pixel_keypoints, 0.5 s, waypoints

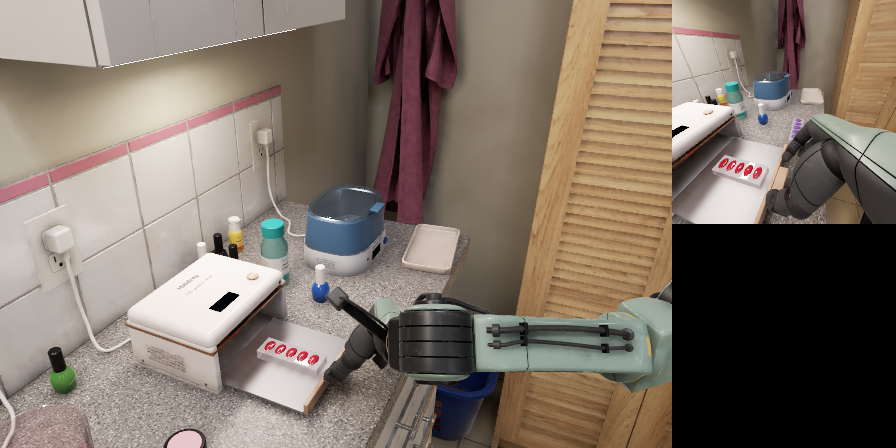R 12 192 743, -54 60 58, 42 -40 81, 32, tips 20 21 149, 19 90 150, 8 54 76, -14 51 67. Camera 552, -1 -90 -44

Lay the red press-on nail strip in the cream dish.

R513609529459691520478653532t500492500i500509500m500499513r501498512
